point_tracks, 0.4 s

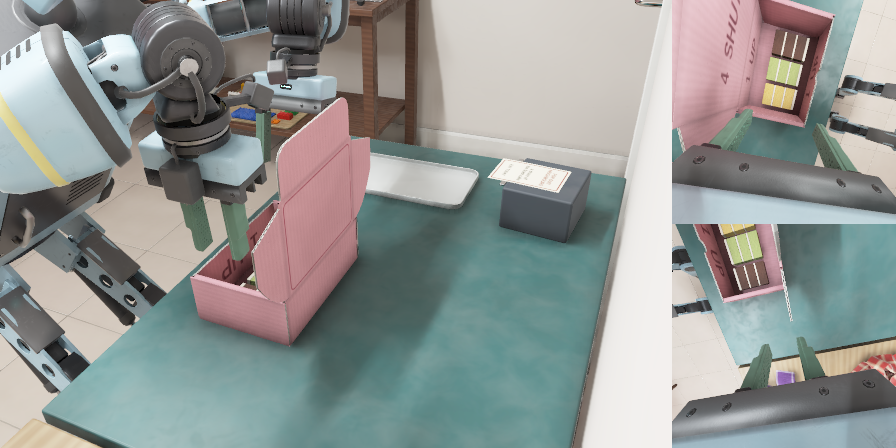R -121 18 673, 7 81 58, 90 19 -38, 36. L -64 -96 937, -5 94 33, -90 -18 39, 85. Base. Camera 583, -5 -84 -54
0: (197.0, 139.6, 0.603)
1: (197.9, 235.3, 0.684)
2: (242.2, 246.0, 0.662)
10: (293.8, 74.1, 0.897)
11: (261.1, 152.5, 0.958)
12: (323.5, 162.8, 0.917)
base: (0.000, 0.000, 0.000)

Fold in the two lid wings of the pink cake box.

0: (223.8, 126.4, 0.611)
1: (222.4, 221.3, 0.693)
2: (266.8, 231.6, 0.672)
10: (354.3, 37.0, 0.965)
11: (309.7, 111.8, 0.993)
12: (371.8, 120.1, 0.951)
